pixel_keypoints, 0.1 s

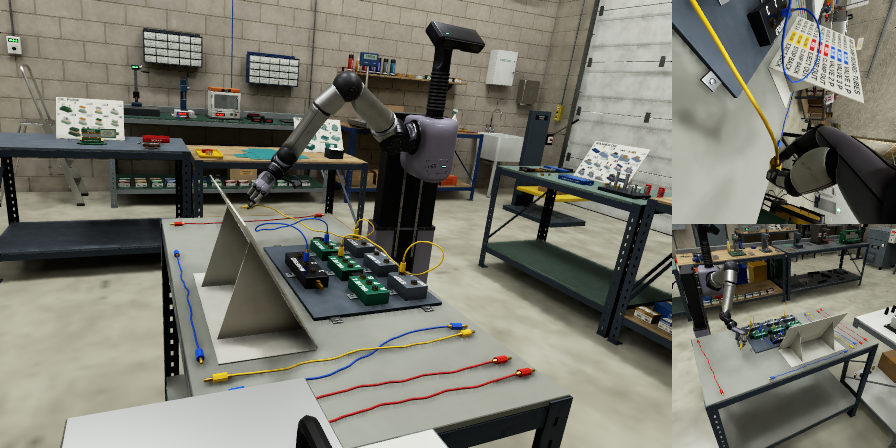R -269 -59 1466, -63 73 27, -10 27 -96, 2, tips 12 29 104, 13 51 105, 6 37 56, -8 34 50. Base. Camera 503, 8 -95 -29

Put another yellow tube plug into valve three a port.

R439404484424455481423456487t501513495i502488495m500500499r500500499 B500500500
